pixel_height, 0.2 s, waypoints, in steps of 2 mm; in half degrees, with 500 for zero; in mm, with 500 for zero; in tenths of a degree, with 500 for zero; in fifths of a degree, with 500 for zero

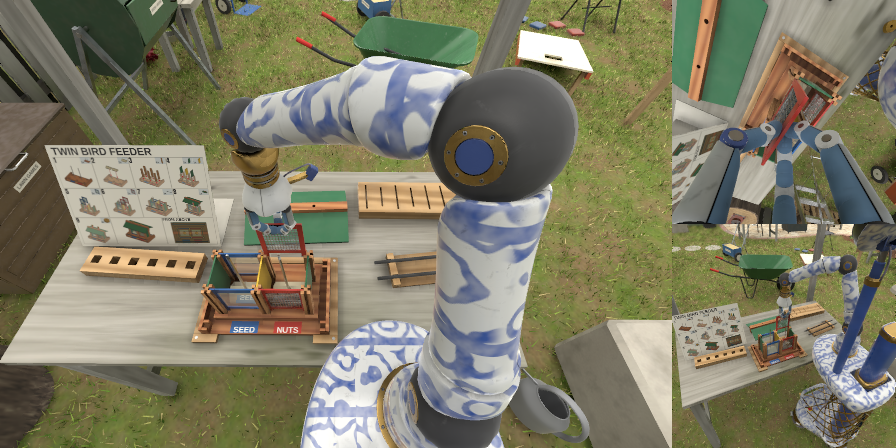R -122 517 368, 1 100 1, -2 1 -100, 0, tips 0 -10 147, 6 4 146, -5 4 146. Base. Head 0 54. Camera 1594, 0 81 59, 100 0 0

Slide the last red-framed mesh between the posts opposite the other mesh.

R277227537500500500510t500518490i483486486m520488485 B500500500 E500500
